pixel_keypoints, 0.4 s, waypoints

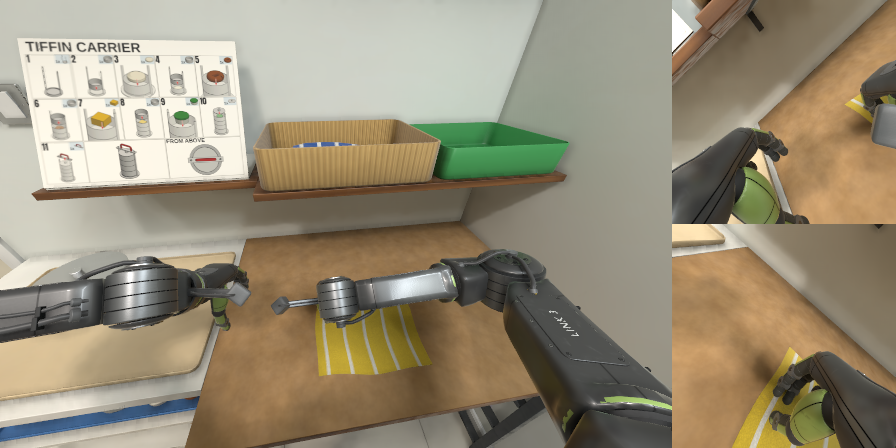R -24 231 578, 1 82 57, -13 -56 82, 14, tips 15 33 125, 24 63 125, 6 61 125, -10 40 66, -22 39 59. L -215 167 473, -1 77 64, 0 64 -77, 76, tips 15 -1 124, 24 -92 125, 7 -92 125, -10 -40 66, -22 -39 59. Base. Head -9 34. Camera 1313, 0 -82 -57

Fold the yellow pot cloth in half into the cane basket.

R478586501481639506481626495t501501499i499500500m500500500r500500500l501500499 L379562501389652495406586505t500500500i500500500m500500500r500500500l501501500 B500500500
